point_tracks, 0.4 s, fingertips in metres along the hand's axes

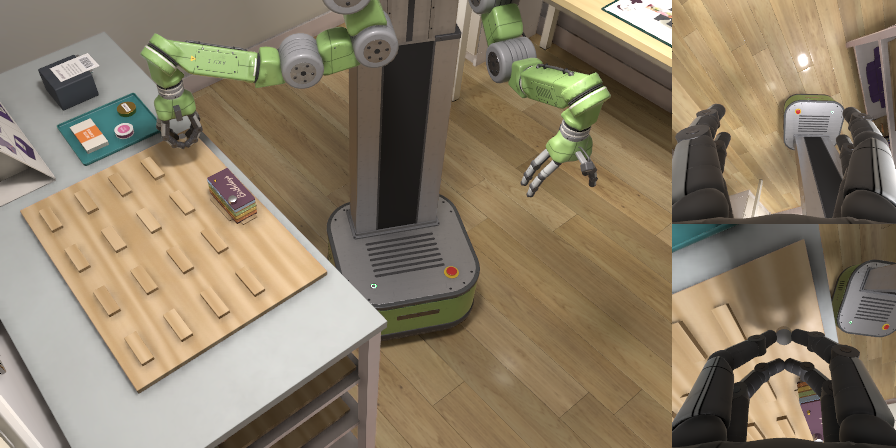R -377 -209 1755, 1 65 76, 94 -27 21, 14, tips 18 -15 147, 18 16 147, -18 7 143, -18 -7 143. L 510 -97 1631, 2 65 76, -98 16 -11, 126, tips 18 74 147, 18 -74 147, -18 -74 147, -18 74 147. Base. Camera 1285, -2 -65 -76
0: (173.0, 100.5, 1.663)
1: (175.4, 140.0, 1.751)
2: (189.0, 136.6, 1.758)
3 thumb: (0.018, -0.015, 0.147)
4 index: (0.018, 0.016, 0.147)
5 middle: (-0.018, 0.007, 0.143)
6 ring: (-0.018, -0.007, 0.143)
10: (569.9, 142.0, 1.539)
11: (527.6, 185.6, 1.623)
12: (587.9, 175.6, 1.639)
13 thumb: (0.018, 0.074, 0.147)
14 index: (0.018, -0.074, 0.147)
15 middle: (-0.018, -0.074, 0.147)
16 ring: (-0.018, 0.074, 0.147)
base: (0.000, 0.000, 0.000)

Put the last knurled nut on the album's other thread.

0: (188.7, 108.5, 1.643)
1: (195.1, 149.1, 1.728)
2: (199.3, 143.8, 1.740)
3 thumb: (0.018, -0.006, 0.143)
4 index: (0.018, 0.003, 0.142)
5 middle: (-0.018, 0.005, 0.142)
6 ring: (-0.018, -0.004, 0.142)
10: (570.1, 142.2, 1.540)
11: (527.7, 185.7, 1.623)
12: (588.0, 175.8, 1.639)
